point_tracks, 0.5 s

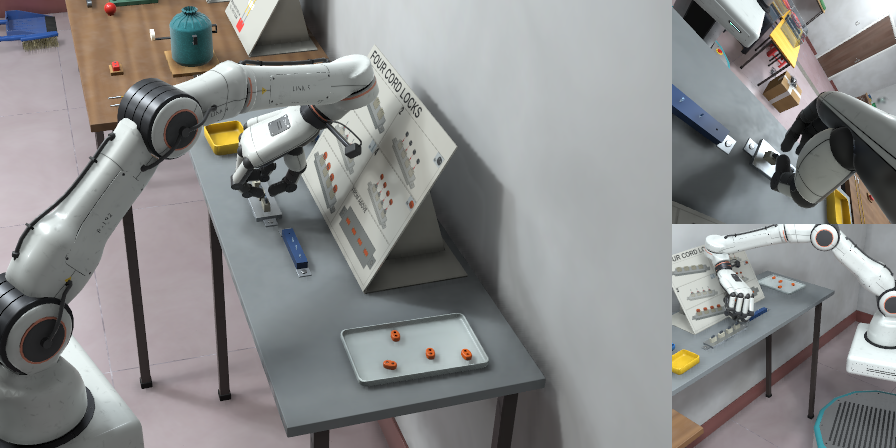R -134 -56 1983, -14 64 76, -96 9 -25, 0, tips 24 52 154, 26 81 157, 9 61 105, -14 57 94, -31 56 83. Base. Camera 1077, 1 -84 -55
0: (270.1, 149.6, 1.892)
1: (269.3, 193.0, 1.986)
2: (258.9, 193.9, 1.981)
3: (0.024, 0.052, 0.154)
4: (0.026, 0.081, 0.157)
5: (0.009, 0.061, 0.105)
6: (-0.014, 0.057, 0.094)
7: (-0.031, 0.056, 0.083)
base: (0.000, 0.000, 0.000)

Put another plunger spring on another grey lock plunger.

0: (269.7, 141.5, 1.883)
1: (268.9, 185.6, 1.976)
2: (258.4, 186.4, 1.971)
4: (0.026, 0.081, 0.156)
5: (0.008, 0.062, 0.105)
7: (-0.030, 0.055, 0.084)
